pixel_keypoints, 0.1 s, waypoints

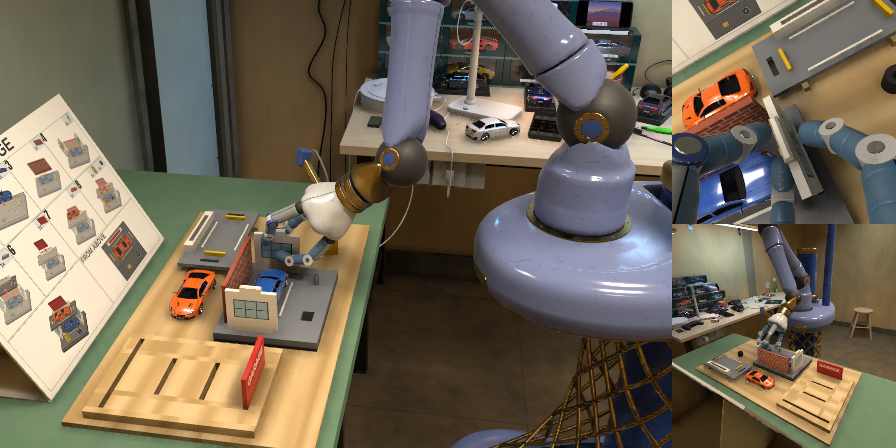R -91 30 1194, -73 47 49, 66 32 67, 23, tips 0 -19 146, 18 10 147, -16 8 146. Base. Camera 684, 0 -87 -49

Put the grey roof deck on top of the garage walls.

R497471501430520499452533501t500498500i501500500m498502500 B500500500
